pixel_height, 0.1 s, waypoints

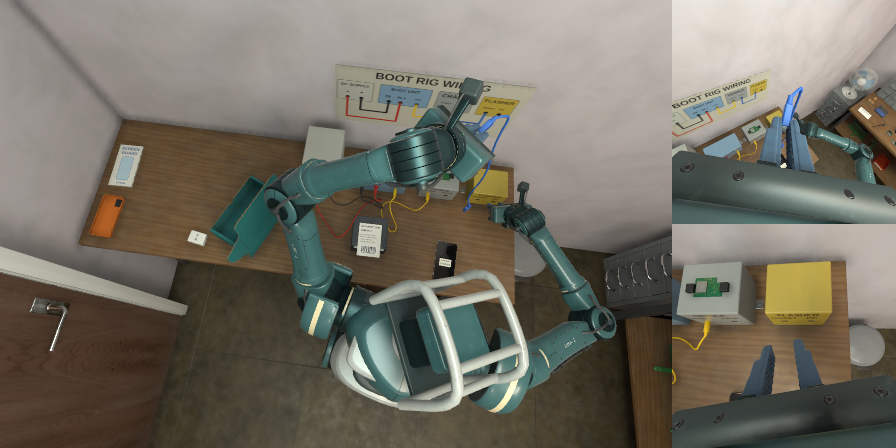R 520 1158 446, -4 84 53, 100 -1 8, 25. L 236 557 342, 64 58 51, 62 0 -78, 8. Base. Camera 1322, 0 95 32, 100 0 0

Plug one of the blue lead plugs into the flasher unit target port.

R494205165500500500500 L476134765501499499492 B500500500
